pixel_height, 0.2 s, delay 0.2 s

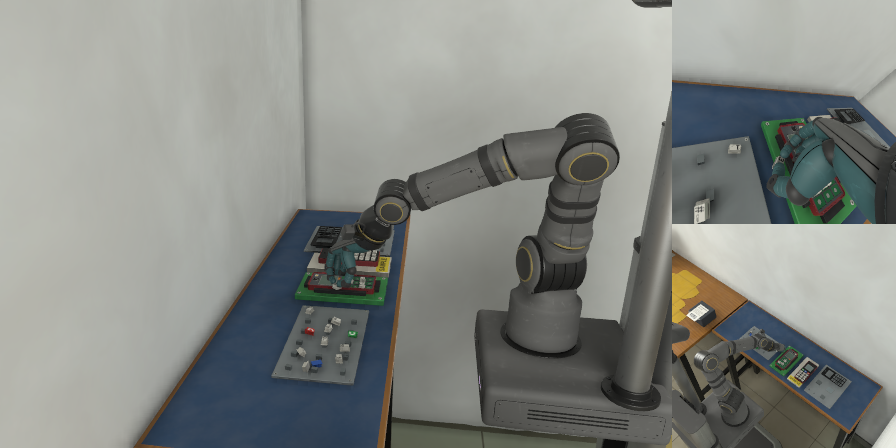R -2 496 994, -20 95 -22, -51 9 86, 4, tips 14 26 90, 15 49 92, 6 36 57. Base. Camera 538, 0 35 94, 100 0 0

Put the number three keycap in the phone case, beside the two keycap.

R340279043499411500496t500503499i500498499m500500500 B500500500
